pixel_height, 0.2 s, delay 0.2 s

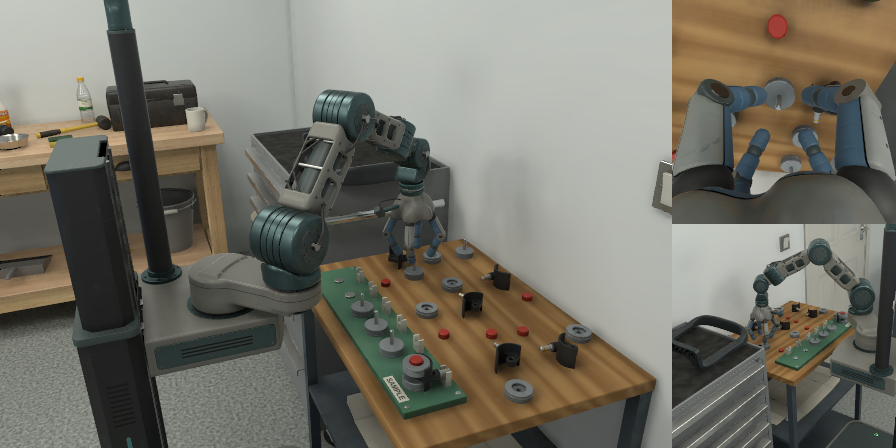R 177 643 1346, 6 100 4, 27 -5 96, 62, tips 0 -40 157, 40 0 158, 0 41 158, -40 0 157. Base. Camera 714, -1 39 92, 100 3 0

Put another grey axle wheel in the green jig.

R414251070496500505499i500500500m500500500r500500500 B500500500
